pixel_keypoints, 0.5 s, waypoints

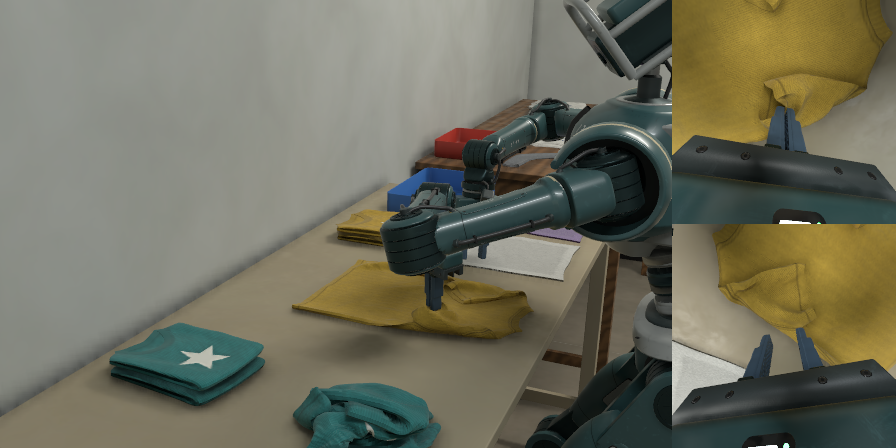R 290 61 1781, -5 98 18, -96 1 -30, 34. L 186 150 1602, 3 93 37, 55 29 -78, 2. Base. Camera 676, 0 -95 -30

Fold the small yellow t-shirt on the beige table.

R630482477639564482615567484 L591520460598607470589597473 B500500500
